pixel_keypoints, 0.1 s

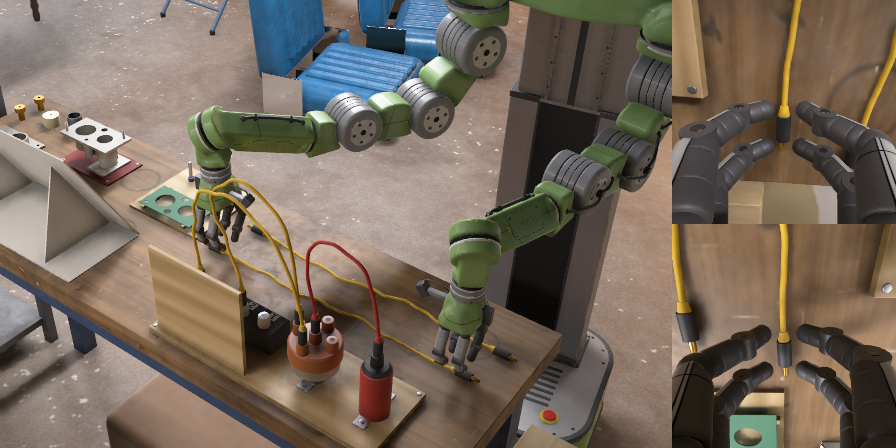R -232 28 1877, 0 81 59, -57 49 -67, 20, tips 18 -18 146, 18 18 146, -18 18 146, -18 -18 146. L 213 232 1614, -3 80 60, 54 -50 68, 17, tips 18 17 146, 18 -16 145, -18 -16 145, -18 16 145. Base. Camera 1192, 1 -80 -60

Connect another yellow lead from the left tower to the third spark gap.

R381458506393521507378538505t500501500i500499501m500499500r500501501 L627633507622701504615714509t500496499i500505499m500505499r500495499 B500500500
